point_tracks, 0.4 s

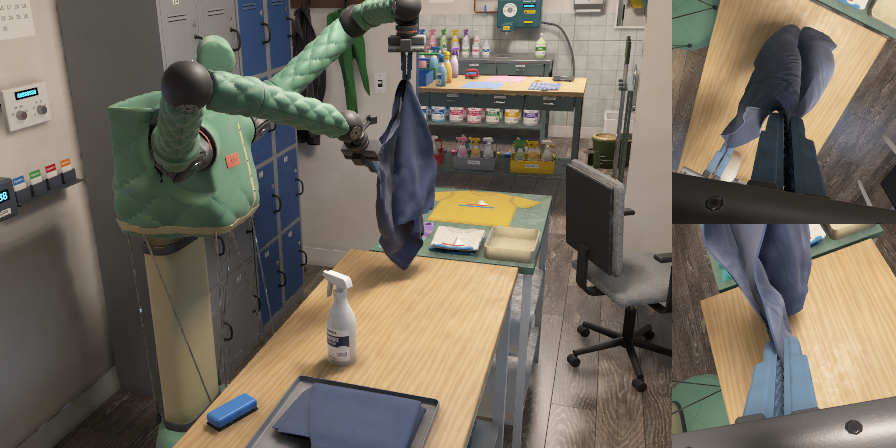R 113 -168 2109, 39 49 78, 86 10 -50, 3. L 220 -463 2201, 3 94 34, 98 3 -18, 3. Base. Camera 1861, -3 -94 -35
0: (358.1, 143.6, 2.016)
1: (369.5, 166.5, 2.115)
2: (376.3, 166.9, 2.103)
10: (405.8, 34.8, 2.160)
11: (409.5, 74.4, 2.199)
12: (401.9, 74.4, 2.203)
base: (0.000, 0.000, 0.000)

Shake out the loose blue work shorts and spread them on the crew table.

0: (353.0, 128.3, 1.979)
1: (362.2, 157.7, 2.069)
2: (368.4, 158.0, 2.060)
10: (400.4, 37.6, 2.172)
11: (403.5, 76.9, 2.214)
12: (397.2, 77.1, 2.213)
